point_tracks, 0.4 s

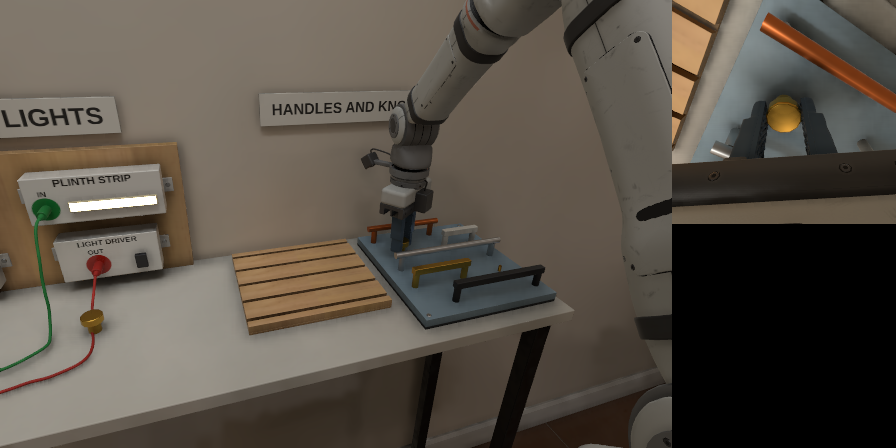R 125 35 788, -3 90 43, 59 -34 74, 28. Camera 412, 3 -90 -43
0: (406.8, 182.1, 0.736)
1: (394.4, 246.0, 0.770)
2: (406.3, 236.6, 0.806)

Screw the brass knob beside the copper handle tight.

0: (406.8, 182.1, 0.737)
1: (391.8, 243.4, 0.780)
2: (408.9, 239.1, 0.797)
